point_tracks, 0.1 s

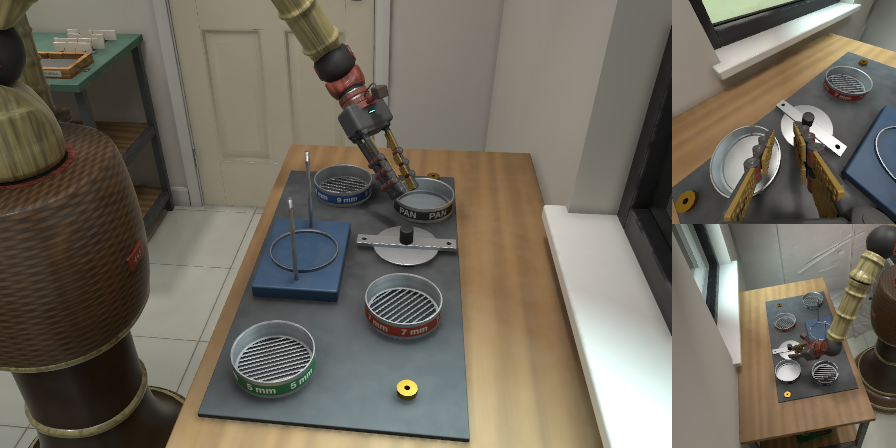R 130 -79 1180, 48 87 -8, -77 37 -51, 30. Base. Camera 709, -3 -82 -57
0: (371.7, 129.8, 1.191)
1: (410.4, 178.3, 1.193)
2: (392.1, 187.0, 1.168)
base: (0.000, 0.000, 0.000)

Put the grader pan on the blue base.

0: (370.9, 136.6, 1.213)
1: (408.9, 184.2, 1.216)
2: (390.9, 192.8, 1.190)
